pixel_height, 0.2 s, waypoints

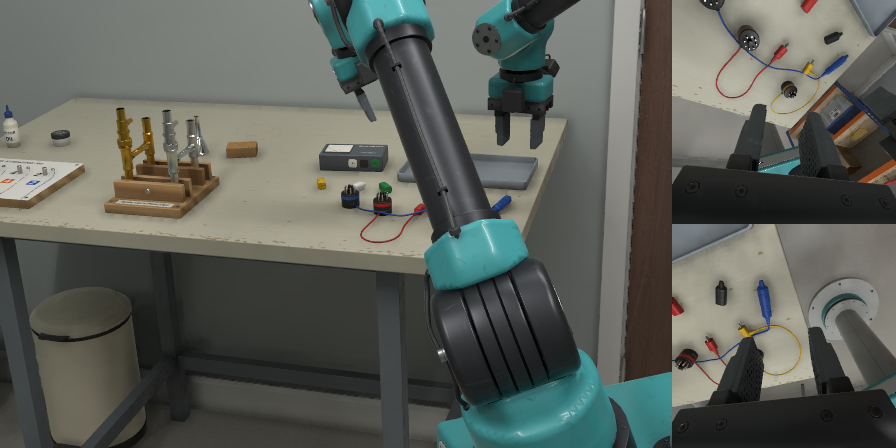R 275 567 1688, 0 100 1, 89 1 -46, 45. L 49 503 1690, 35 94 -1, 93 -34 16, 34. Camera 699, -2 39 92, 100 5 0

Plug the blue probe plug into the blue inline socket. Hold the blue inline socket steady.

R521131144500500500500 L381106196
